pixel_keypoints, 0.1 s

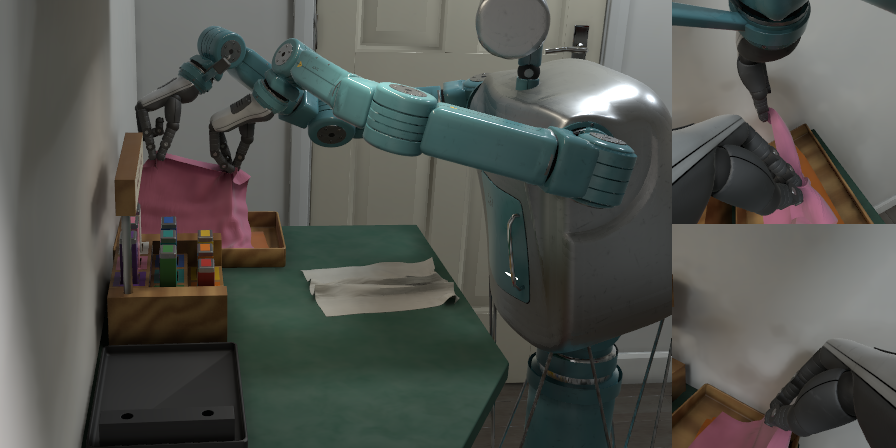R -311 -124 1733, -4 100 -6, -99 -4 -14, 0, tips 15 40 125, 16 53 126, 6 45 63. L -185 -107 1756, -9 84 54, 98 -3 20, 0, tips 14 -38 125, 20 -49 125, 5 -47 126. Base. Camera 1416, 4 -95 -32

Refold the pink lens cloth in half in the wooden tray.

R324294503329396503314394502t500512496i502488496m500500500 L397320503t504477491i499515494m500507496 B500500500
